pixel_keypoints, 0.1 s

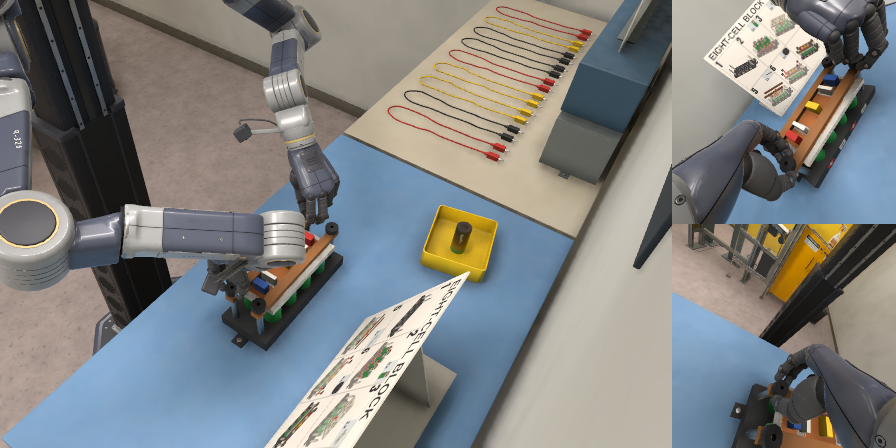R -177 109 949, -5 69 73, -71 -53 45, 17, tips 15 30 124, 25 63 125, 7 63 125, -10 40 61, -21 40 55. L -55 -21 1079, -5 67 74, -52 -65 56, 17, tips 15 -30 124, 24 -63 126, 6 -62 125, -10 -40 63, -21 -39 57. Base. Camera 889, 5 -68 -73

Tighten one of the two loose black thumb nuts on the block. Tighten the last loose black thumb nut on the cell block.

R390523499398599501395584497t502512496i498492498m500494497r500500497l500500499 L473413498470476495472488500t501489497i499510497m500506498r500500497l500500498 B500500500
